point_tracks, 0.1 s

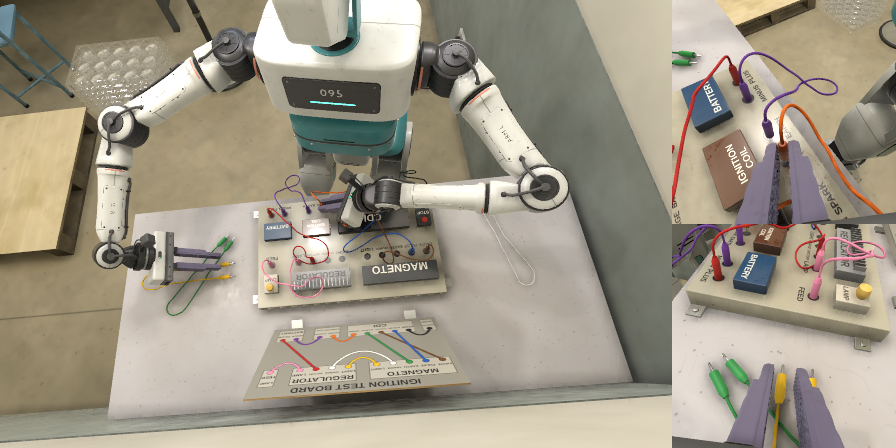R -333 104 1034, 78 13 62, 14 92 -37, 22. L -31 -50 1042, -57 5 82, 33 -89 30, 10. Base. Camera 1017, -9 -36 -93
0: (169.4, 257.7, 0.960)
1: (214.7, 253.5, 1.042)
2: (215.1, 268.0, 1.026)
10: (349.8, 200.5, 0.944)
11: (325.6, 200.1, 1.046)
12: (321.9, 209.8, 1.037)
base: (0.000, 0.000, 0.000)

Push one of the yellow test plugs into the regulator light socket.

0: (169.4, 257.8, 0.960)
1: (214.7, 253.5, 1.042)
2: (215.1, 267.9, 1.027)
10: (349.9, 201.0, 0.947)
11: (325.2, 202.4, 1.048)
12: (322.7, 208.7, 1.042)
